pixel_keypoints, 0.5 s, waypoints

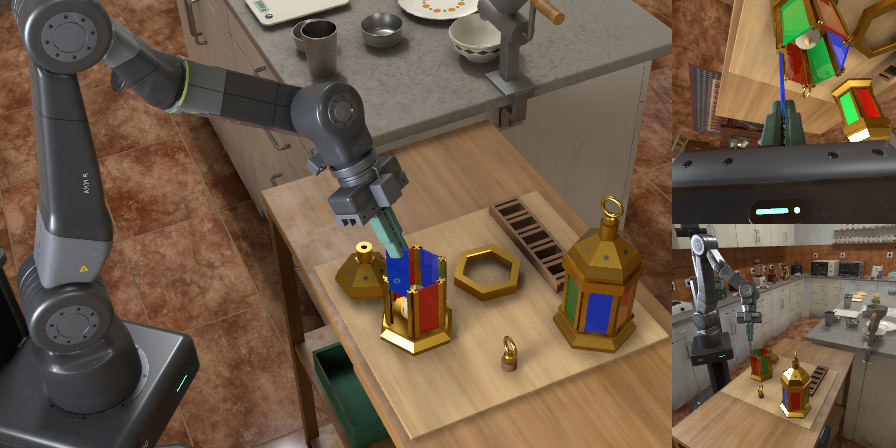R 87 33 1361, 43 82 36, 61 -57 56, 2. Base. Camera 1976, -8 -74 -67

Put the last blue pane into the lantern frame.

R527489537558594538565584536 B500500500
